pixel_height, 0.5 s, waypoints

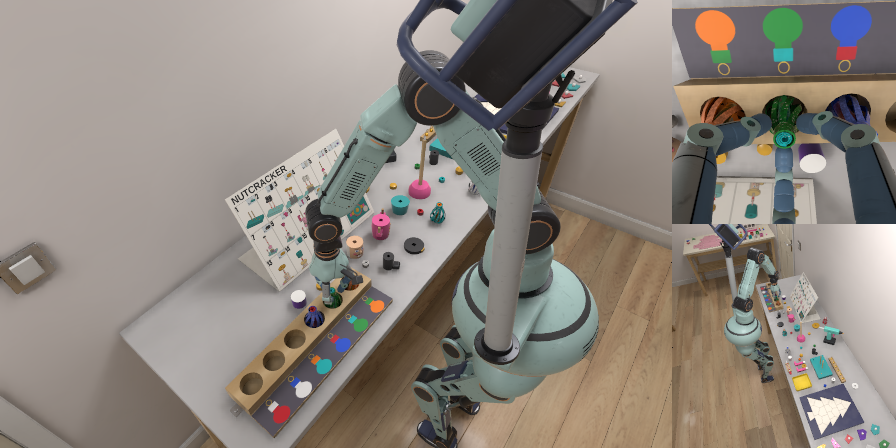R -65 887 664, 0 100 0, -95 1 -32, 29, tips 0 -22 146, 19 11 147, -20 12 146. Base. Camera 970, -4 70 71, 100 6 0

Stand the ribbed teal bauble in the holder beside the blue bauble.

R334277122500500500502t500498500i501500500m499500500 B500500500
